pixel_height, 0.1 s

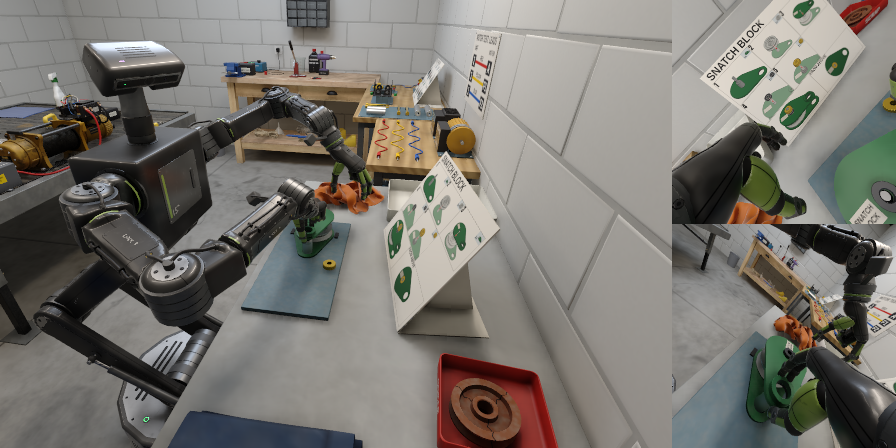R -71 491 813, 4 98 21, 13 -21 97, 43, tips 15 19 124, 24 76 125, 6 77 125, -10 43 56, -22 42 51. L 47 447 970, -1 100 0, -92 -1 39, 80, tips 15 1 124, 23 -94 125, 6 -94 126, -10 -40 66, -21 -39 59. Base. Camera 575, 1 50 87, 100 -2 0

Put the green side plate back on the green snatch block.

R305232077502500500485t503540486i498479495m500476490r500500500l501499501 L348191128500500500499t500500500m500500500r500500500l500500500 B500500500
